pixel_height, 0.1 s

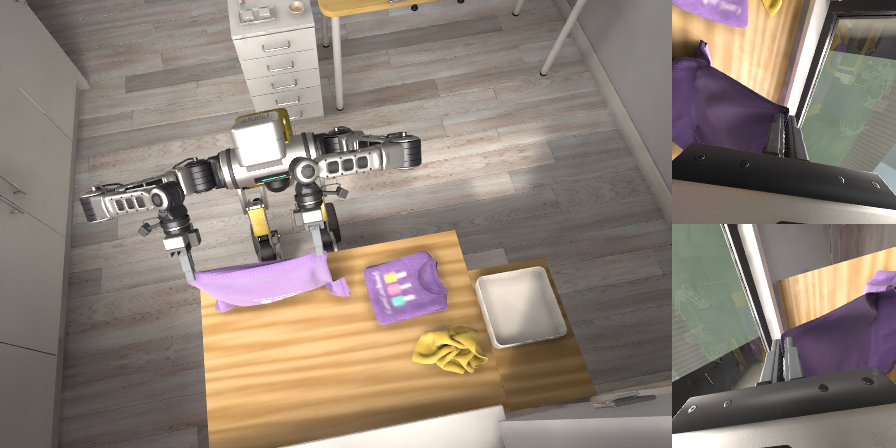R -407 1084 345, 14 67 -73, -12 74 66, 5. L -86 1082 405, 14 66 -74, 12 -75 -65, 4. Base. Camera 1459, -4 91 40, 100 4 0

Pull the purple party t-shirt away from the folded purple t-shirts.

R193284357502500501502 L320259359503500501496 B500500500
